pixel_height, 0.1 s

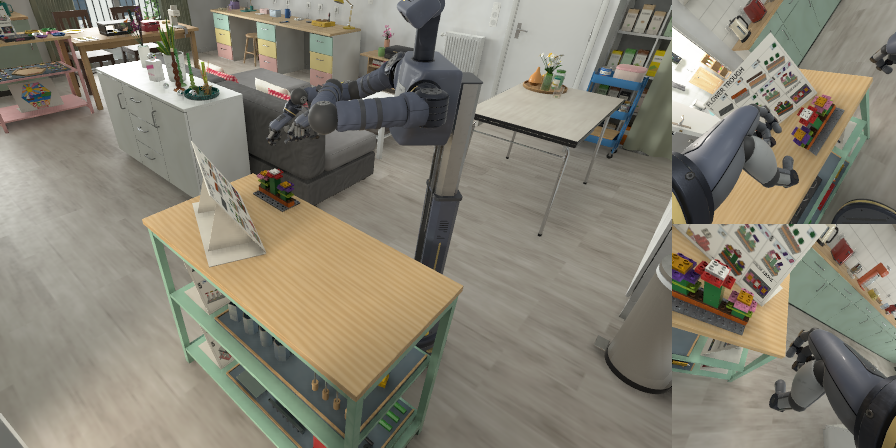R -226 752 1676, 0 100 0, -86 0 -51, 24, tips 17 19 106, 16 74 108, 7 43 74, -10 40 66, -21 39 60. L -103 637 1458, 0 100 0, 95 0 32, 25, tips 17 -19 107, 17 -75 107, 6 -43 74, -10 -40 66, -22 -39 59. Base. Camera 893, 1 57 82, 100 -3 0

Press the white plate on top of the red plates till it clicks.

done
